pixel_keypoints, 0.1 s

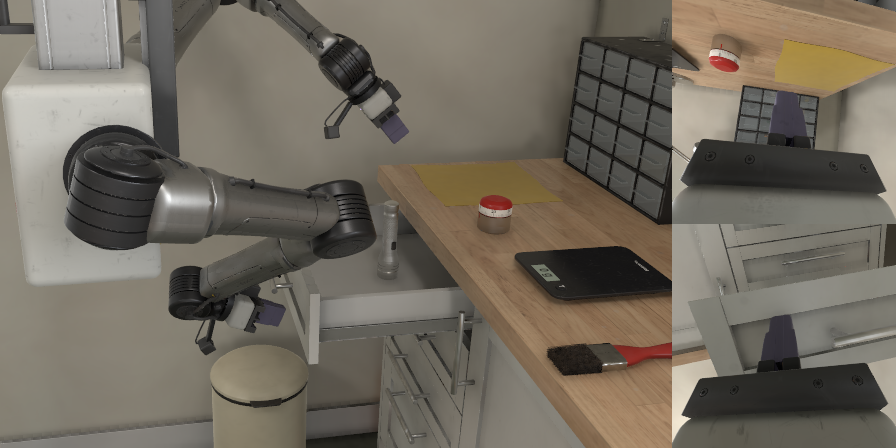R -112 167 1462, 81 27 52, -41 -36 84, 0. L 119 -177 1542, 60 68 43, -21 -38 90, 0. Base. Camera 1494, 3 -92 -38

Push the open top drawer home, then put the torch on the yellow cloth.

R381612500 L524293500556356512564369488
